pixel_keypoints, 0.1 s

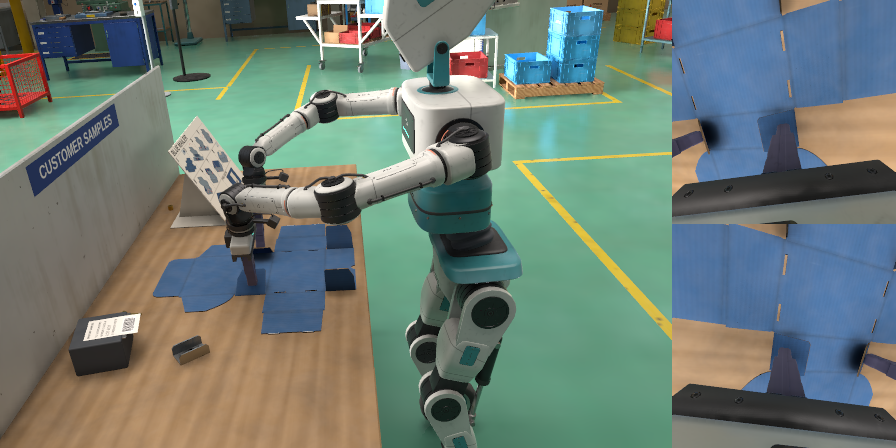R -221 61 1717, 6 97 25, -2 25 -97, 0. L -220 147 1541, 6 80 60, 1 60 -80, 0. Base. Camera 820, -6 -90 -43

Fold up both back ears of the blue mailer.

R422454514427510519426515515 L408529472413590470415582470 B500500500
